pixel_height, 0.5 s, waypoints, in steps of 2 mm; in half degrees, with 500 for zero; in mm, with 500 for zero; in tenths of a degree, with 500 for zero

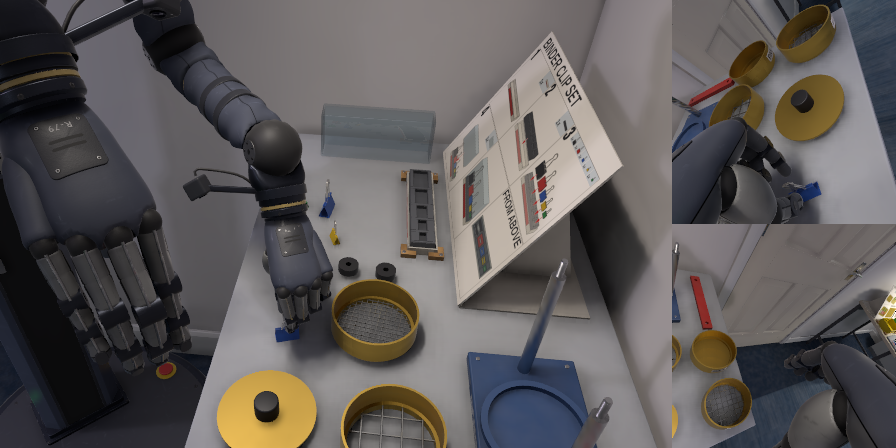R -136 309 296, 0 100 0, 61 0 -79, 96, tips 15 -12 123, 21 106 124, 4 106 125, -13 107 122, -28 104 102. L -48 589 520, 0 100 0, -33 0 95, 9, tips 15 -29 124, 15 -63 125, 6 -44 74, -10 -40 66, -21 -39 60. Base. Camera 1436, 2 64 77, 100 -3 0

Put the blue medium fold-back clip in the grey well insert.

R135287564 L286315423500499500492t500494500i500504500m500500500r500500500l500500500 B500500500
